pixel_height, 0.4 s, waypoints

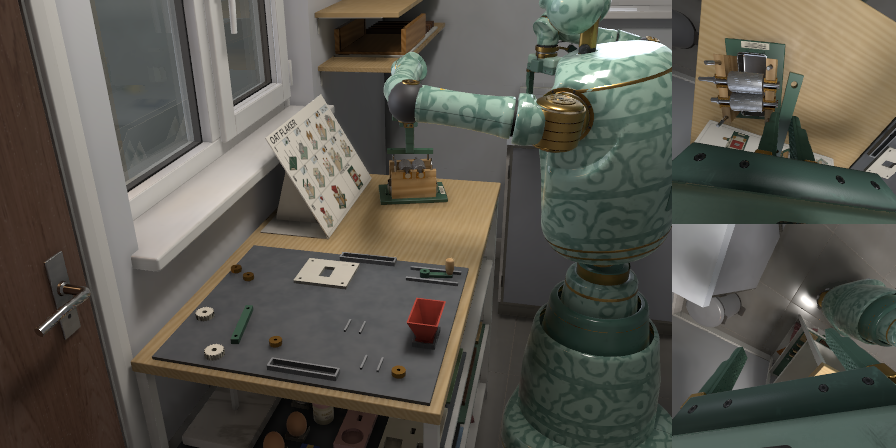R 617 563 2068, -1 100 0, 45 0 -89, 110. L 171 600 1738, 1 100 -1, -15 -1 -99, 15. Base. Camera 772, -2 43 90, 100 5 0

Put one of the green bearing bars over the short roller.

R542094209500500500500 L409132182501488501485
